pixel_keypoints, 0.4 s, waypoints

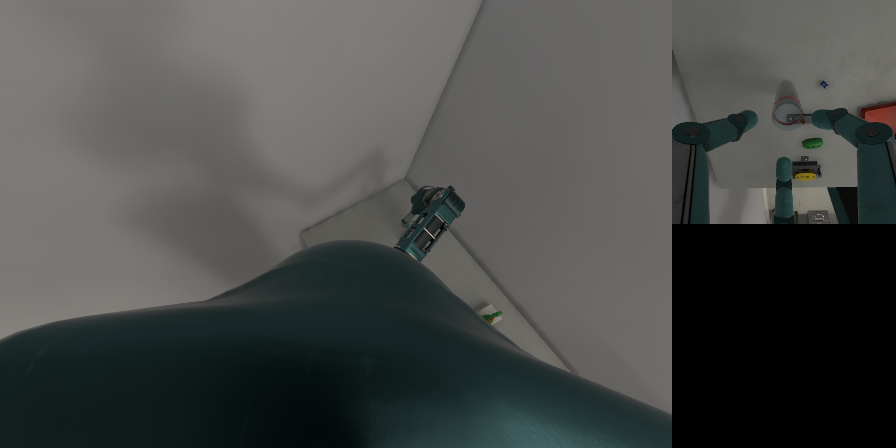R 286 -18 842, 0 42 91, -1 91 -42, 64, tips 0 -40 152, 35 20 152, -35 20 153. Base. Camera 962, 0 -42 -91

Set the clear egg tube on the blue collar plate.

R590471521578482515580509522t500500500i500500500m501500500 B500500500
